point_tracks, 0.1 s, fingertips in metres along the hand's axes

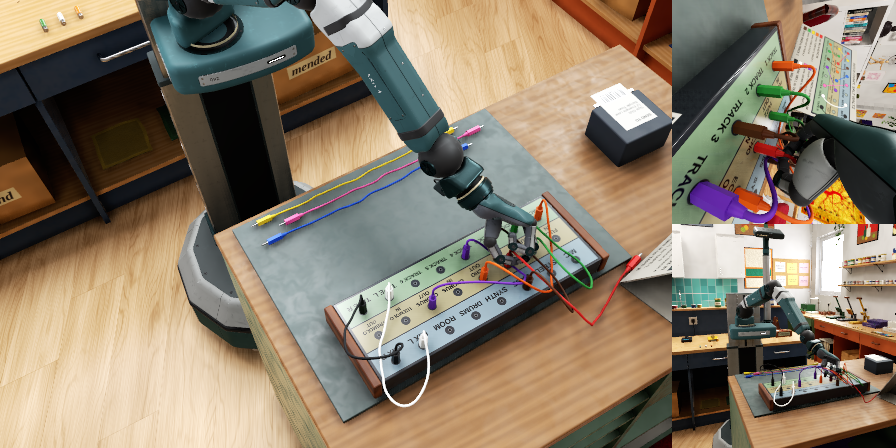R 310 75 1216, 10 99 11, 99 -10 -1, 0, tips 17 42 107, 19 51 108, 6 46 62. Base. Camera 1147, -7 -58 -81
0: (508.5, 197.9, 1.203)
1: (507.9, 267.0, 1.217)
2: (519.3, 265.9, 1.216)
3 thumb: (0.017, 0.042, 0.107)
4 index: (0.019, 0.051, 0.108)
5 middle: (0.006, 0.046, 0.062)
base: (0.000, 0.000, 0.000)

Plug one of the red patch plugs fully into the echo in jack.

0: (509.0, 196.5, 1.200)
1: (508.2, 265.9, 1.213)
2: (519.8, 264.7, 1.213)
3 thumb: (0.022, 0.066, 0.089)
4 index: (0.025, 0.029, 0.090)
5 middle: (0.006, 0.045, 0.063)
